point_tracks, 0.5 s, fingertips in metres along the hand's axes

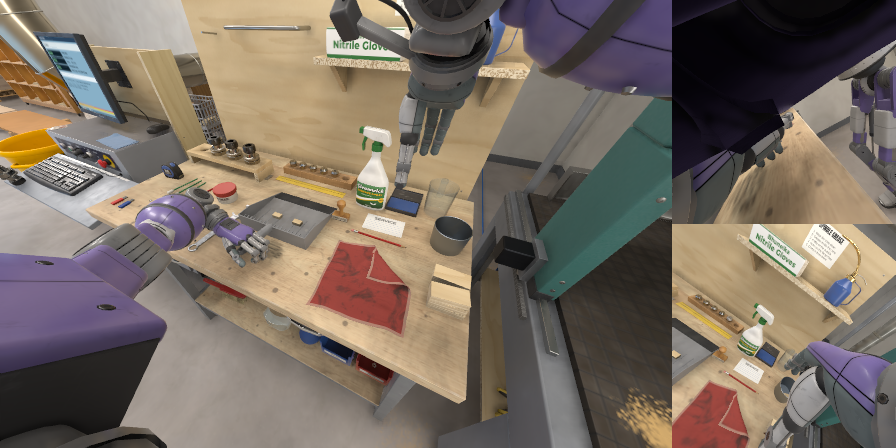R 112 -94 337, 0 74 67, 43 -61 67, 96, tips 15 -12 123, 21 106 124, 4 106 125, -13 107 122. L -231 109 618, 35 85 39, -83 9 55, 0, tips 64 -96 79, 23 -74 102, 5 -77 107, -13 -72 102. Camera 1396, 0 -74 -67
0: (433.0, 63.4, 0.257)
1: (400.3, 178.8, 0.299)
2: (416.9, 146.0, 0.376)
3 thumb: (0.015, -0.012, 0.123)
4 index: (0.021, 0.106, 0.124)
5 middle: (0.004, 0.106, 0.125)
6 ring: (-0.013, 0.107, 0.122)
10: (227.9, 225.6, 0.571)
11: (249.1, 262.4, 0.623)
12: (253.6, 262.4, 0.612)
13 thumb: (0.064, -0.096, 0.079)
14 index: (0.023, -0.074, 0.102)
15 middle: (0.005, -0.077, 0.107)
16 ring: (-0.013, -0.072, 0.102)

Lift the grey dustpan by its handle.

0: (433.1, 63.5, 0.257)
1: (400.4, 178.9, 0.299)
2: (417.0, 146.1, 0.376)
10: (228.1, 226.7, 0.574)
11: (249.1, 263.3, 0.626)
12: (253.7, 263.3, 0.615)
13 thumb: (0.065, -0.096, 0.079)
14 index: (0.022, -0.065, 0.095)
15 middle: (0.005, -0.066, 0.100)
16 ring: (-0.012, -0.061, 0.095)
